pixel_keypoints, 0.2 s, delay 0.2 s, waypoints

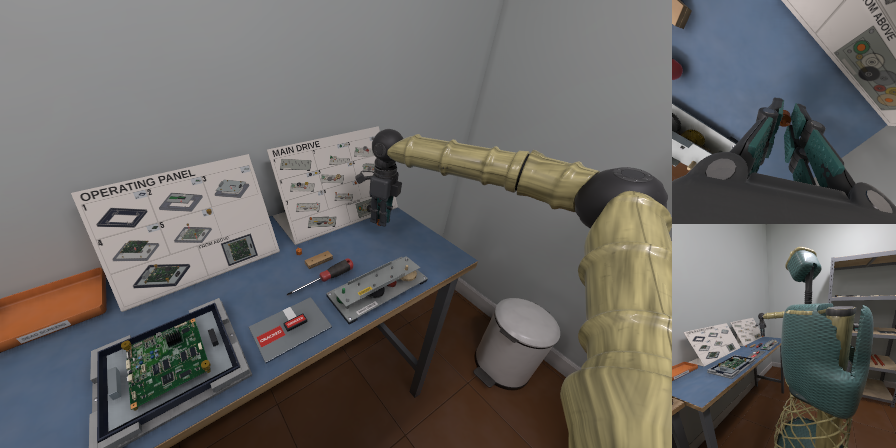R 139 -21 941, 0 82 58, 54 -48 69, 14. Base. Head -20 35. Camera 609, 0 -81 -58

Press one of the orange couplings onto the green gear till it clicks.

R540439408535497419537492412 B500500500
